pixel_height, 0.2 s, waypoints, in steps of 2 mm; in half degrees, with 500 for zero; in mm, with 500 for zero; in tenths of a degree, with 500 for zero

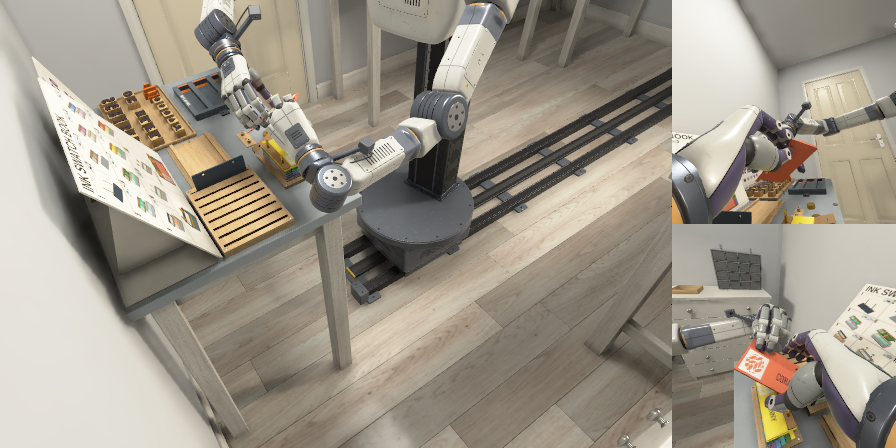R -175 519 836, 56 78 -26, -7 -27 -96, 74, tips 15 2 125, 21 91 125, 4 92 125, -12 92 121, -27 92 108. L -134 493 812, -30 20 93, 42 91 -7, 0, tips 15 -41 124, 24 -52 125, 6 -52 125, -10 -43 56, -22 -42 51. Base. Camera 1467, -5 72 69, 100 6 0

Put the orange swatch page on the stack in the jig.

R269111474500500500477t500511500i500487500m500488500r500488500l500488501 L286106487500500500501t500487495i499507497m500507496r500500500l500500500 B500500500
